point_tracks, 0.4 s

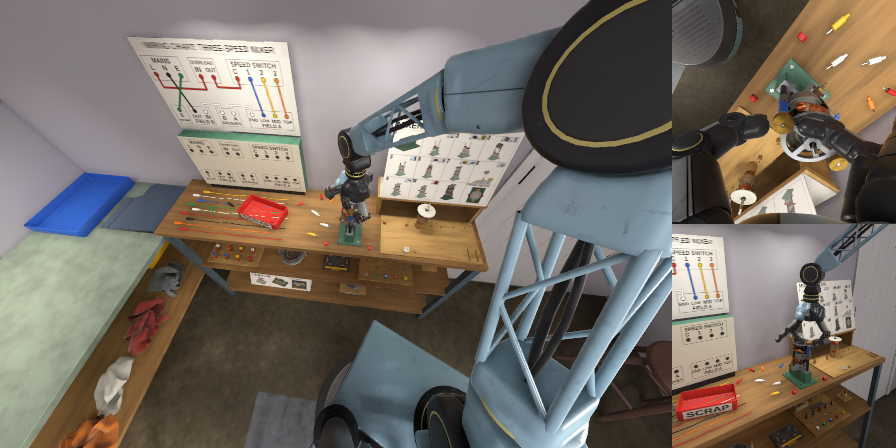R 56 -43 792, 0 59 81, -51 -70 51, 30, tips 0 -28 158, 30 125 157, 0 25 160, -30 125 157. Camera 805, 0 -58 -81
0: (353.0, 186.4, 0.695)
1: (354.6, 215.8, 0.780)
2: (346.9, 206.3, 0.805)
3: (0.000, -0.028, 0.158)
4: (0.030, 0.125, 0.157)
5: (0.000, 0.025, 0.160)
6: (-0.030, 0.125, 0.157)

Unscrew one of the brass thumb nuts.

0: (352.9, 186.5, 0.695)
1: (353.1, 213.0, 0.787)
2: (348.1, 208.9, 0.798)
3: (0.000, -0.016, 0.153)
4: (0.030, 0.120, 0.161)
5: (0.000, 0.007, 0.152)
6: (-0.030, 0.120, 0.161)
